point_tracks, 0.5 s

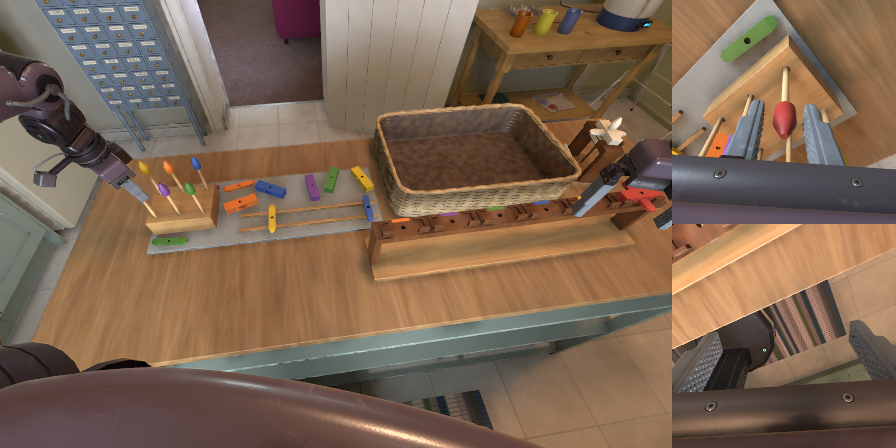R 448 -16 461, 0 58 81, 98 17 -12, 110. L -461 -74 681, 9 49 86, -80 -49 36, 33. Base. Head 12 54. Camera 1541, 0 -58 -81
0: (697.8, 153.2, 0.364)
1: (576.5, 206.0, 0.469)
2: (667.6, 219.6, 0.453)
10: (94.5, 155.0, 0.577)
11: (129.6, 186.0, 0.691)
12: (142.2, 196.2, 0.672)
base: (0.000, 0.000, 0.000)
head: (0.208, 0.946)

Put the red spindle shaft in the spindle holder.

0: (697.7, 153.1, 0.364)
1: (576.4, 205.9, 0.469)
2: (667.5, 219.6, 0.453)
10: (94.3, 154.6, 0.577)
11: (133.3, 188.8, 0.685)
12: (138.1, 192.6, 0.677)
